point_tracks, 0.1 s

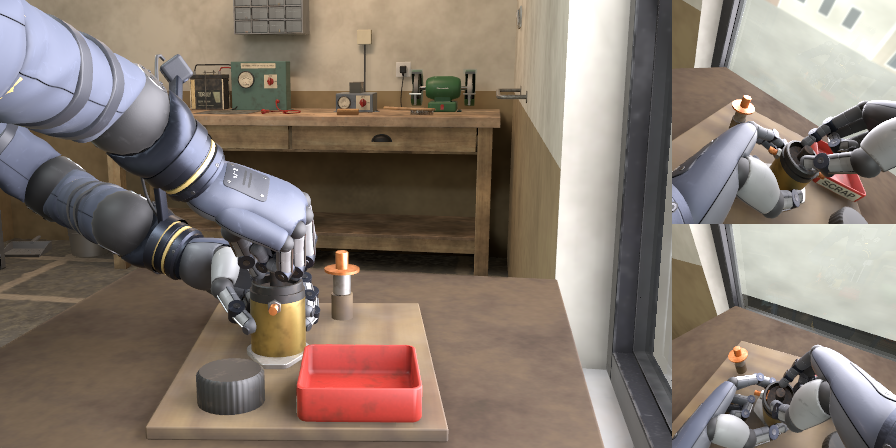R -58 43 763, 3 74 67, 100 0 -5, 10, tips 16 29 124, 15 65 126, 6 43 74, -10 40 66, -21 39 59. L -56 92 782, 42 59 -69, -88 10 -46, 44, tips 15 -13 124, 24 -72 126, 7 -73 126, -10 -43 56, -22 -42 51. Base. Camera 294, -1 -98 -20
0: (263.4, 169.4, 0.683)
1: (259.7, 267.4, 0.764)
2: (290.4, 267.5, 0.762)
3: (0.016, 0.029, 0.124)
4: (0.015, 0.065, 0.126)
5: (0.006, 0.043, 0.074)
6: (-0.010, 0.040, 0.066)
7: (-0.021, 0.039, 0.059)
10: (237.7, 242.5, 0.865)
11: (248.5, 320.8, 0.767)
12: (307.8, 311.0, 0.797)
13: (0.015, -0.013, 0.124)
14: (0.024, -0.072, 0.126)
15: (0.007, -0.073, 0.126)
16: (-0.010, -0.043, 0.056)
17: (-0.022, -0.042, 0.051)
base: (0.000, 0.000, 0.000)

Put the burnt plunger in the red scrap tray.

0: (263.1, 169.4, 0.683)
1: (259.3, 267.5, 0.764)
2: (290.0, 267.6, 0.762)
3: (0.015, 0.031, 0.125)
4: (0.015, 0.062, 0.126)
7: (-0.021, 0.039, 0.060)
10: (237.5, 242.0, 0.865)
11: (255.3, 318.9, 0.770)
12: (300.9, 311.5, 0.793)
13: (0.019, -0.047, 0.115)
14: (0.023, -0.057, 0.122)
15: (0.006, -0.055, 0.120)
16: (-0.010, -0.042, 0.056)
17: (-0.021, -0.041, 0.051)
